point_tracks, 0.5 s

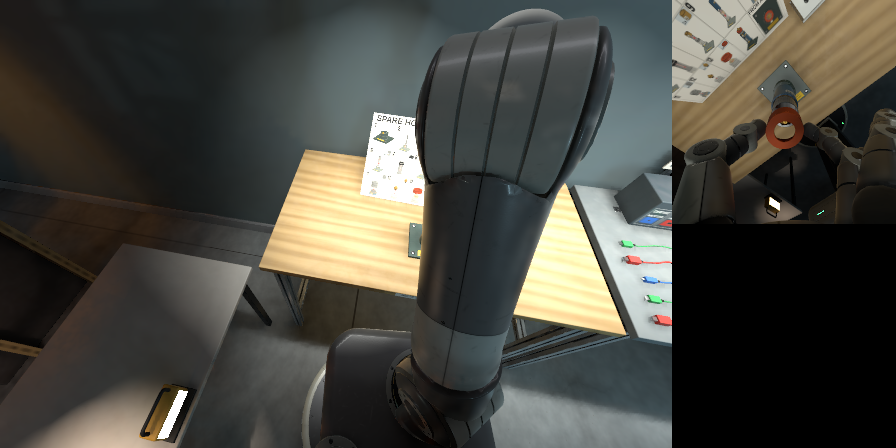R 322 -102 702, 0 58 81, 55 68 -48, 48, tips 0 -36 176, 30 118 163, 0 36 178, -30 114 166. Base. Head 4 55. Camera 1605, 0 -58 -82
0: (479.0, 146.4, 0.604)
1: (448.9, 176.0, 0.719)
2: (469.2, 192.0, 0.686)
3: (0.000, -0.036, 0.176)
4: (0.030, 0.118, 0.163)
5: (0.000, 0.036, 0.178)
6: (-0.030, 0.114, 0.166)
base: (0.000, 0.000, 0.000)
head: (0.073, 0.955)

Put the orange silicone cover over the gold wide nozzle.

0: (477.2, 150.1, 0.611)
1: (449.0, 178.8, 0.725)
2: (468.0, 194.0, 0.694)
3: (0.000, -0.034, 0.176)
4: (0.030, 0.119, 0.162)
5: (0.000, 0.033, 0.178)
6: (-0.030, 0.119, 0.161)
